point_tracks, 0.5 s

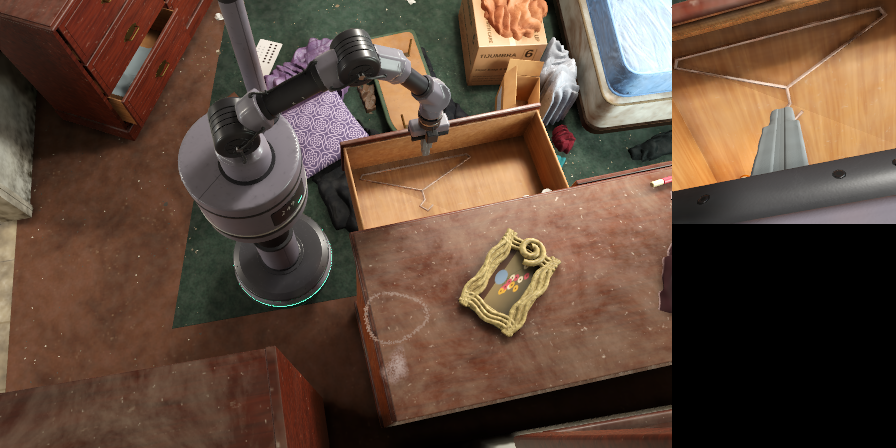R 279 -230 1679, 7 45 89, 98 -20 3, 0. Camera 1705, -4 -37 -93
0: (427.6, 126.0, 1.572)
1: (421.2, 150.2, 1.678)
2: (427.4, 148.9, 1.679)

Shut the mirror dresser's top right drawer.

0: (410.8, 88.4, 1.634)
1: (407.7, 120.3, 1.724)
2: (413.8, 119.1, 1.725)
